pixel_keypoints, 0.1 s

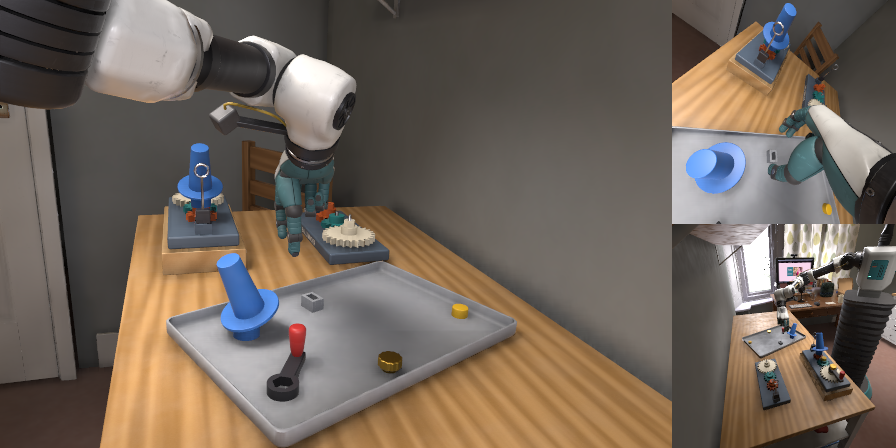R -62 18 725, -4 96 29, -19 -29 94, 54, tips 15 12 125, 24 81 126, 6 81 125, -10 40 66, -21 39 59. Base. Camera 354, 4 -96 -29

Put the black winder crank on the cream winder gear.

R455397447466546449443518450t500500500i500500500r500500500l500500500 B500500500
